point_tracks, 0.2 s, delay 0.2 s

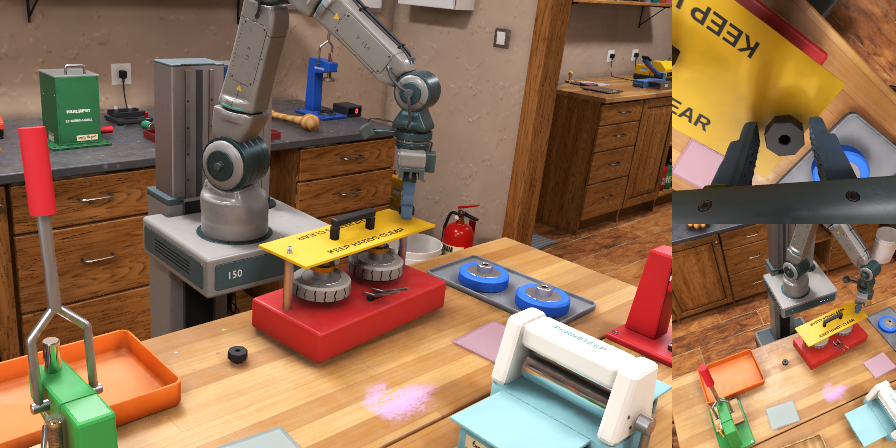R 134 -30 1367, -6 94 33, 7 -32 94, 41. Base. Camera 599, 7 -94 -33
0: (411.2, 146.0, 1.328)
1: (405.7, 212.3, 1.338)
2: (404.9, 202.8, 1.396)
base: (0.000, 0.000, 0.000)

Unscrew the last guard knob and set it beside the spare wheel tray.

0: (411.3, 145.9, 1.328)
1: (405.5, 209.0, 1.357)
2: (405.3, 205.8, 1.377)
